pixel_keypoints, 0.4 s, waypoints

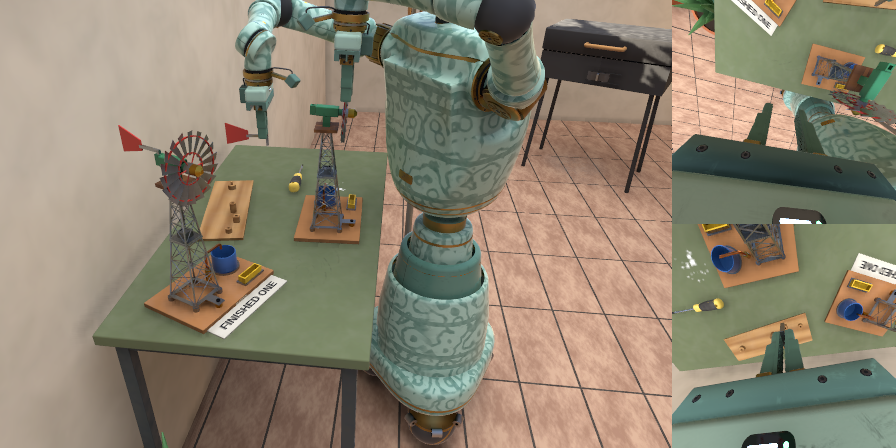R -177 -222 1258, 0 85 52, -5 52 -85, 5. L 21 -263 1036, -4 86 52, 9 -51 85, 32. Base. Camera 729, 0 -86 -51

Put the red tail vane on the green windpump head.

R454212453457291453456294457 L513209500 B500500500
